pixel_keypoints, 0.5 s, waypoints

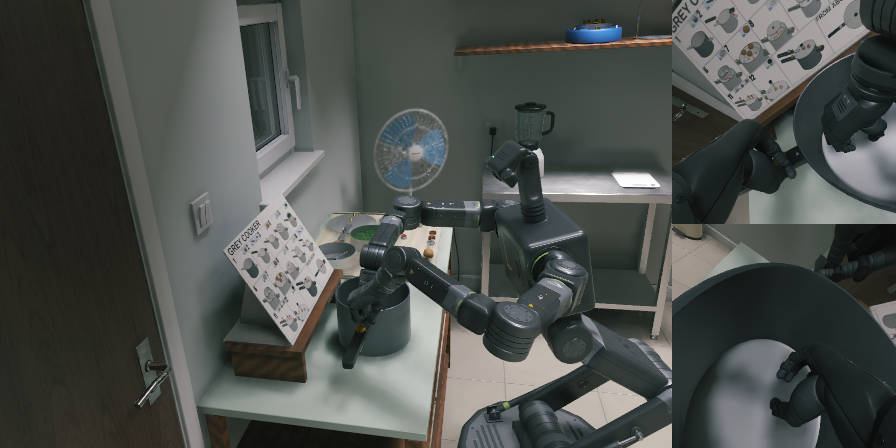R 100 317 1559, 14 86 49, -47 49 -73, 29, tips 15 23 124, 23 66 125, 6 69 125, -10 41 66, -21 39 60. L 77 260 1406, 8 92 38, 98 1 -21, 0, tips 10 -43 121, 21 -28 114, 7 -45 63, -10 -43 56, -22 -42 51. Base. Camera 911, -7 -92 -38

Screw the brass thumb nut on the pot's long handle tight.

R529622507539659511530679508t500500500i501508502m501505502r500500500l501500499 L523577493534637495516640492t501525503i497453513m500500510r500502507l500502506 B500500500
